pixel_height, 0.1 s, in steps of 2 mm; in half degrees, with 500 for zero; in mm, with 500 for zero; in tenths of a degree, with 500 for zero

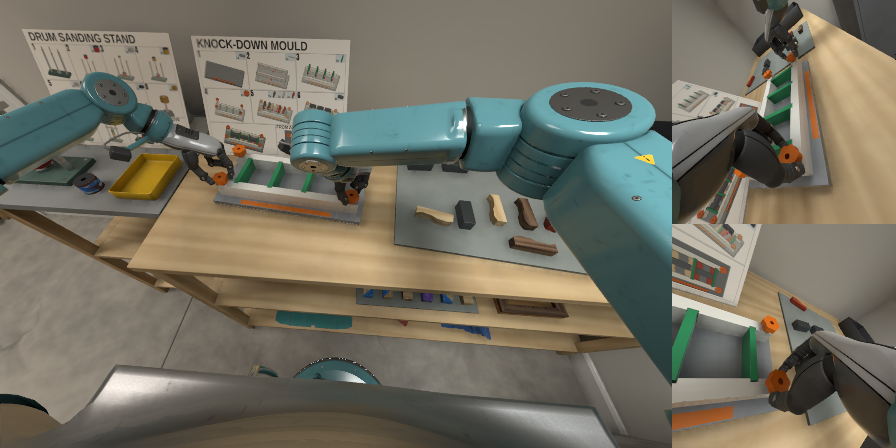R 36 393 354, 0 100 -1, 74 1 67, 17, tips 11 24 124, 16 68 125, 7 45 63. L -290 393 413, 1 100 -1, -96 1 -29, 16, tips 21 -26 124, 15 -69 125, 6 -45 63. Base. Camera 1289, 0 82 57, 100 0 0

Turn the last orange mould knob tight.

R350194448500500500485t507512498i501490498m500500500 L218176448501499501485t496490498i502511497m500500500 B500500500
